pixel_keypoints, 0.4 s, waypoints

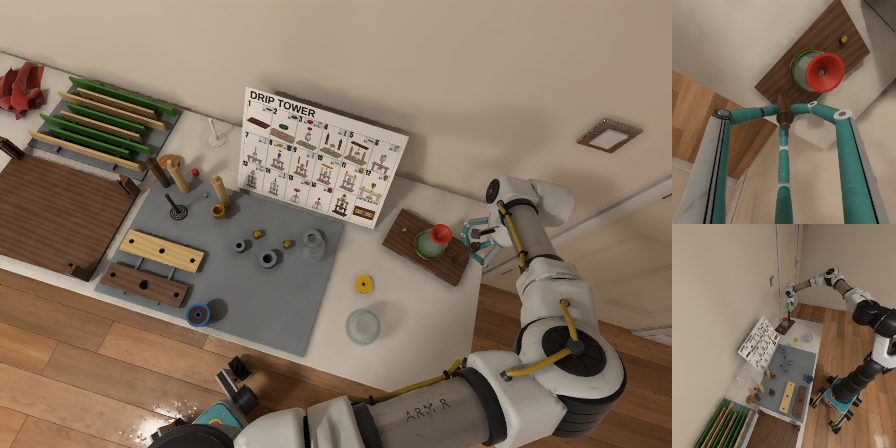R 354 62 950, -10 34 93, 25 -90 36, 20, tips 0 -15 199, 15 9 199, -15 9 199. Base. Camera 1001, 10 -37 -92

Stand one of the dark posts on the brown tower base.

R659513502634547500636522503t500498500i501501500m498501500 B500500500
